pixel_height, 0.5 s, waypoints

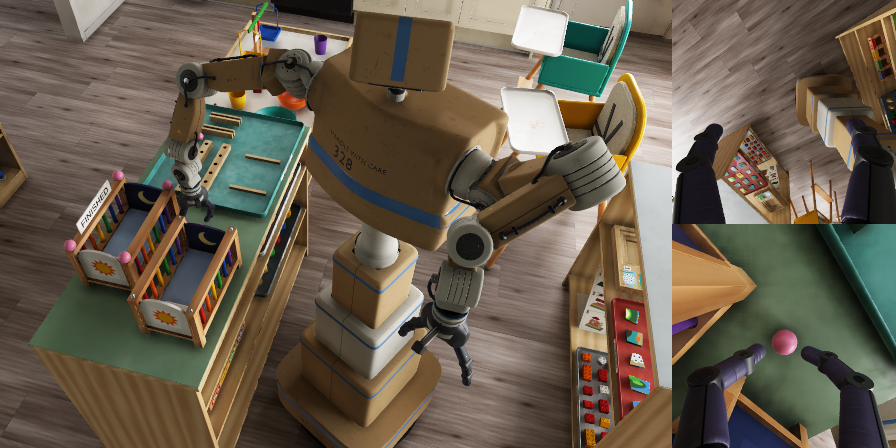R -384 1394 1192, 0 100 0, 83 0 56, 37, tips 0 -28 146, 0 26 146. L 222 983 524, 0 100 0, -74 0 67, 126, tips 0 75 146, 0 -74 147. Base. Camera 1439, 3 76 65, 100 -4 0

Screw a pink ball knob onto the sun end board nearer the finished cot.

R199226019500500500490t500506500i500495501 L433354455500500500500 B500500500
